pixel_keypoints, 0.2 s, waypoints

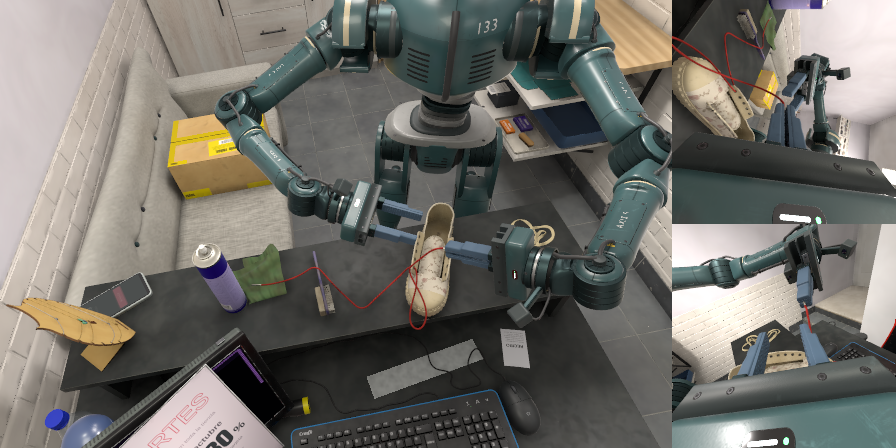R 139 5 755, 95 27 -13, -30 79 -54, 44. L 198 44 699, -77 -17 62, -26 -80 -54, 2. Base. Camera 785, -9 -61 -79

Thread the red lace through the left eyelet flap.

R512476500 L688558564615525545617535543
